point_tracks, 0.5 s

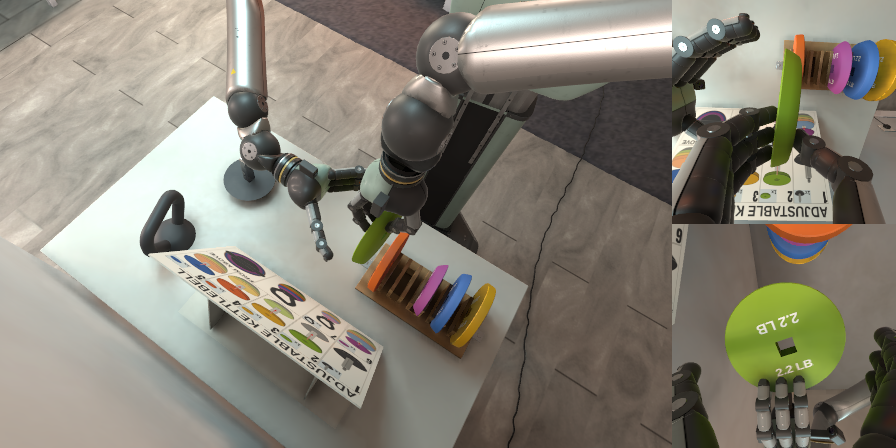R 42 -10 708, 80 56 -21, 60 -71 38, 126, tips 0 -90 136, 23 88 138, 0 88 138, -23 88 138. L 77 -5 643, -5 44 90, 81 54 -22, 12, tips 0 14 144, 23 -14 147, 0 -15 146, -23 -16 146. Base. Camera 899, 6 -44 -90
0: (305.8, 181.3, 0.733)
1: (334.1, 247.3, 0.680)
2: (381.0, 189.9, 0.736)
3: (0.000, -0.090, 0.136)
4: (0.023, 0.088, 0.138)
5: (0.000, 0.088, 0.138)
6: (-0.023, 0.088, 0.138)
10: (396.4, 180.1, 0.536)
11: (390.7, 225.1, 0.640)
12: (374.3, 214.6, 0.647)
13: (0.000, 0.014, 0.144)
14: (0.023, -0.014, 0.147)
15: (0.000, -0.015, 0.146)
16: (-0.023, -0.016, 0.146)
base: (0.000, 0.000, 0.000)

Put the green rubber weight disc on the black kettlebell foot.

0: (323.7, 189.7, 0.731)
1: (350.9, 257.0, 0.674)
2: (399.3, 200.2, 0.729)
3: (0.000, -0.082, 0.141)
4: (0.023, 0.078, 0.144)
5: (0.000, 0.077, 0.144)
6: (-0.023, 0.077, 0.144)
10: (397.1, 178.8, 0.533)
11: (388.2, 222.1, 0.639)
12: (377.8, 215.5, 0.643)
13: (0.000, -0.014, 0.129)
14: (0.023, 0.005, 0.137)
15: (0.000, 0.004, 0.138)
16: (-0.023, 0.002, 0.138)
